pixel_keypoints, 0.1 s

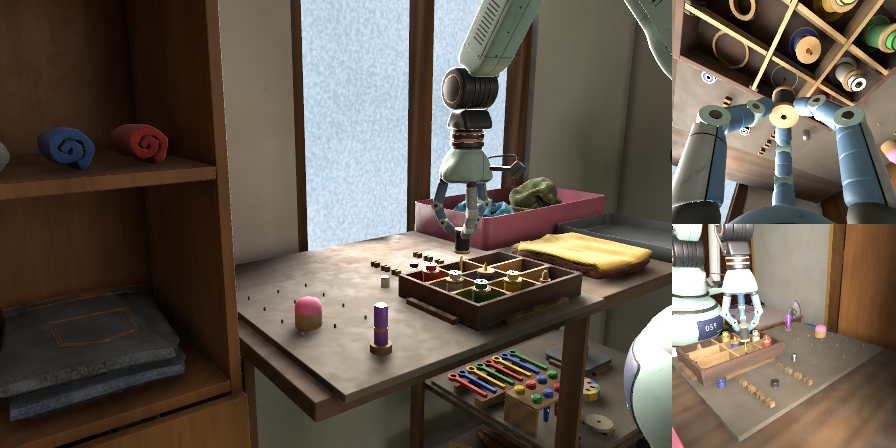R 234 9 997, 1 97 24, -84 14 -53, 23, tips 0 -20 146, 17 10 146, -17 9 146. Base. Camera 366, -2 -97 -23

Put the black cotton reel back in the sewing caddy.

R628417501630511497619514505t500509496i487493494m513493494
